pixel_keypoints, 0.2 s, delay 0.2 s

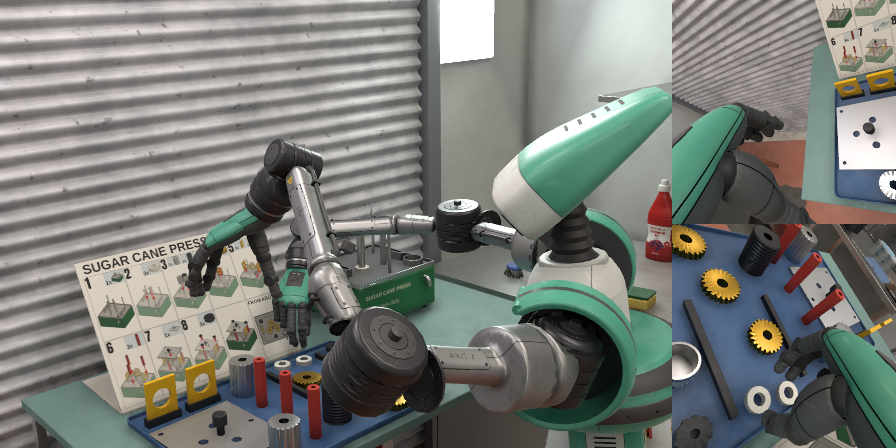R -69 232 1710, 4 96 26, -22 27 -94, 40, tips 15 19 125, 24 74 126, 6 74 125, -10 40 66, -22 40 60. L -144 95 1219, 4 96 26, 94 5 -33, 96, tips 15 12 123, 21 -106 124, 4 -106 125, -13 -107 122, -28 -104 102. Base. Camera 739, -4 -96 -26

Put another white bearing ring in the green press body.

R464602504471673506462692503t500500500i500500500r500500499l500500499 L397477500 B500500500
